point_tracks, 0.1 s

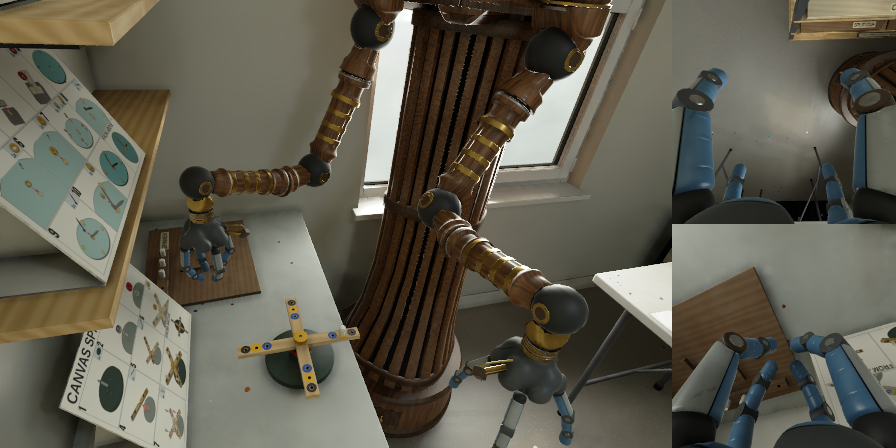R -358 135 1115, -6 84 55, -75 33 -58, 34, tips 0 -27 179, 26 0 179, 0 26 179, -27 0 179. L 352 377 806, -7 83 55, -85 -33 40, 195, tips 0 110 179, 110 0 179, 0 -110 179, -110 0 179. Base. Camera 869, 7 -83 -55
0: (204.0, 236.0, 1.049)
1: (217.8, 266.8, 1.131)
2: (200.2, 274.3, 1.099)
3: (0.000, -0.027, 0.179)
4: (0.026, 0.000, 0.179)
5: (0.000, 0.026, 0.179)
6: (-0.027, 0.000, 0.179)
10: (525.7, 369.9, 0.740)
11: (455.1, 381.0, 0.849)
12: (563.4, 435.4, 0.762)
13: (0.000, 0.110, 0.179)
14: (0.110, 0.000, 0.179)
15: (0.000, -0.110, 0.179)
16: (-0.110, 0.000, 0.179)
base: (0.000, 0.000, 0.000)

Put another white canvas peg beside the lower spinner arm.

0: (188.6, 230.7, 1.065)
1: (203.0, 261.5, 1.146)
2: (185.1, 268.7, 1.115)
4: (0.027, 0.000, 0.179)
6: (-0.027, 0.000, 0.178)
10: (525.7, 369.9, 0.740)
11: (455.0, 380.9, 0.849)
12: (563.4, 435.4, 0.763)
